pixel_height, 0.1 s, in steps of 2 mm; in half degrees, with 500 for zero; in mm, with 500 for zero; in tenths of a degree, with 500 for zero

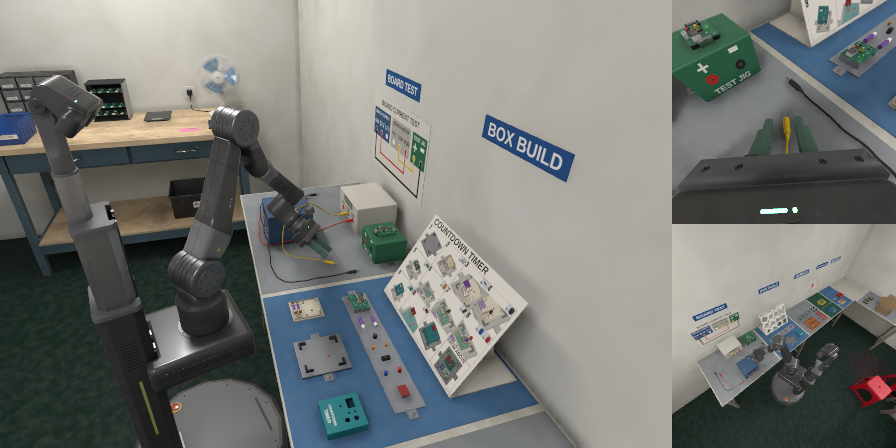R -25 818 1216, 72 64 -27, -34 0 -94, 30. Base. Camera 1715, 1 50 87, 100 -1 0

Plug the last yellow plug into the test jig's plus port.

R327256439 B500500500
